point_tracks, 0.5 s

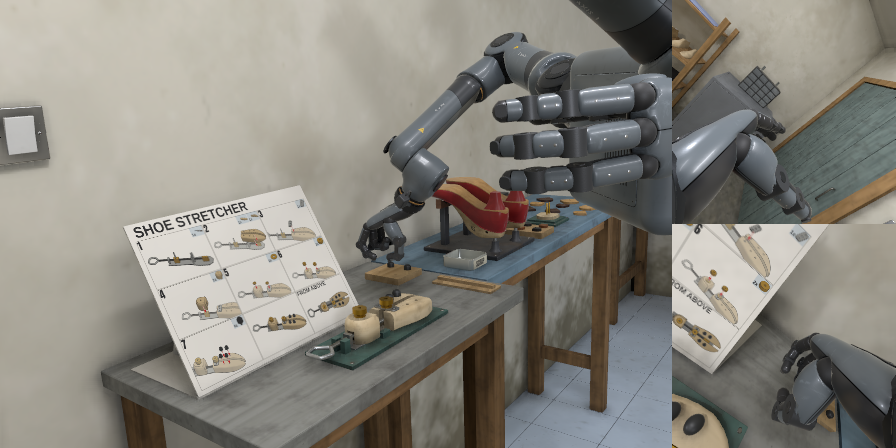R 101 79 1344, 6 97 23, -78 -10 62, 10, tips 17 27 107, 26 65 109, 6 43 75, -13 40 66. L 146 -78 469, -88 1 47, 45 -23 86, 96, tips 17 13 122, 29 -106 123, 6 -107 125, -18 -107 121. Base. Camera 465, -6 -97 -22
0: (379.6, 205.1, 1.317)
1: (387.7, 260.5, 1.334)
2: (376.0, 258.6, 1.353)
3: (0.017, 0.027, 0.107)
4: (0.026, 0.065, 0.109)
5: (0.006, 0.043, 0.075)
6: (-0.013, 0.040, 0.066)
10: (715.8, 104.2, 0.413)
11: (542.2, 113.7, 0.519)
12: (513.3, 127.7, 0.419)
13: (0.017, 0.013, 0.122)
14: (0.029, -0.106, 0.123)
15: (0.006, -0.107, 0.125)
16: (-0.018, -0.107, 0.121)
base: (0.000, 0.000, 0.000)

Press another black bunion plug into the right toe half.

0: (393.7, 196.1, 1.449)
1: (401.2, 246.7, 1.465)
2: (389.8, 245.3, 1.484)
4: (0.026, 0.066, 0.109)
5: (0.006, 0.044, 0.074)
10: (715.3, 105.0, 0.413)
11: (541.6, 114.4, 0.519)
12: (512.7, 128.7, 0.419)
